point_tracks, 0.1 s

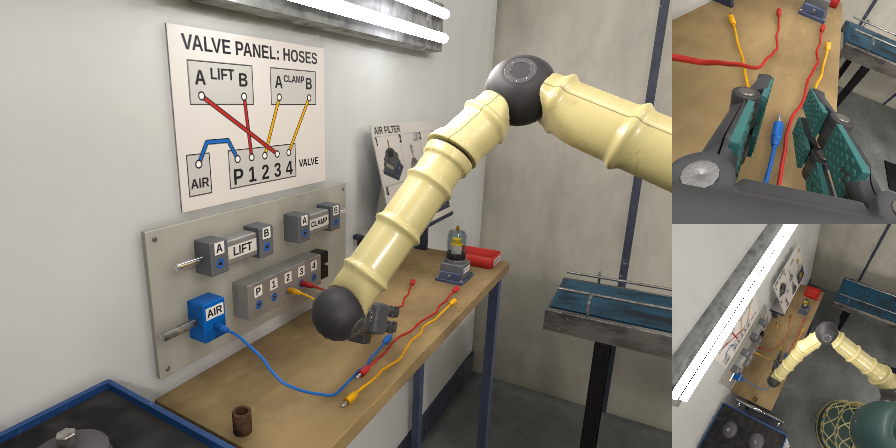R 95 190 963, 40 20 90, 90 10 -42, 32. Camera 485, 0 -97 -24
0: (361.0, 314.4, 0.855)
1: (369.6, 313.8, 0.973)
2: (393.4, 318.4, 0.952)

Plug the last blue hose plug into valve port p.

0: (362.5, 321.6, 0.862)
1: (373.5, 321.0, 0.978)
2: (393.2, 324.8, 0.960)
